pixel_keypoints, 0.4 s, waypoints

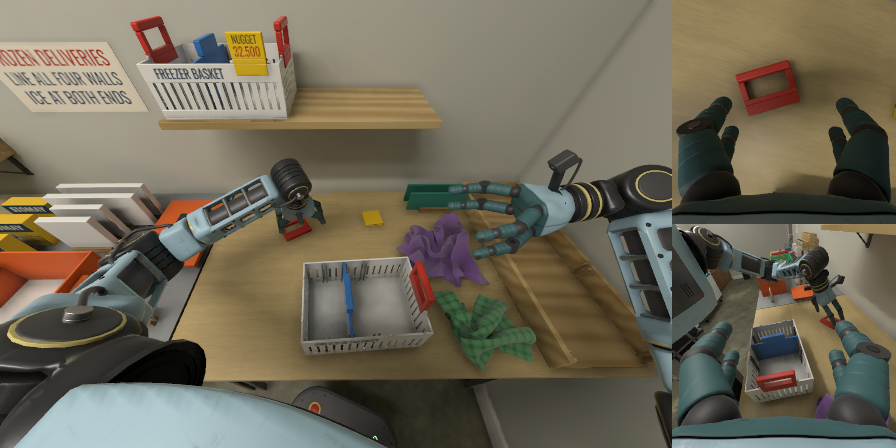R 223 -9 378, -96 16 22, 7 -65 76, 108, tips 19 -62 131, 19 62 131, -19 62 131, -19 -62 132. L -104 -11 665, -5 35 93, 97 -22 14, 108, tips 19 62 131, 19 -62 131, -19 -62 131, -19 62 131. Base. Head 20 48. Camera 570, 0 -67 -75

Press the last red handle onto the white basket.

R713472500647533494618458504t500500499i500500501m500500500r500500500 L458470588473483586439504554i500500500m500500500r500500500 E500500
